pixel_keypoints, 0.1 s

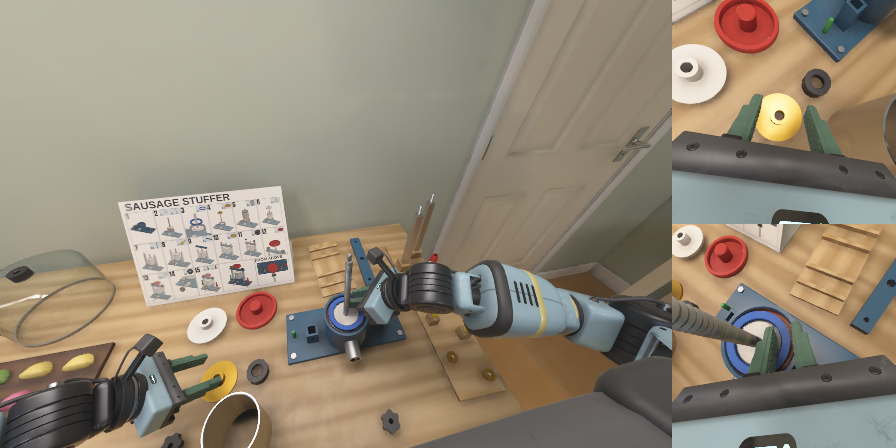R 45 178 538, -55 33 76, 54 -55 63, 20. L -267 304 461, 44 25 86, 74 43 -51, 52. Base. Head -12 40. Camera 1359, 0 -77 -64

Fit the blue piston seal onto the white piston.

R557601485515619487523600487 L305754524382741519366701518 B500500500 E499500
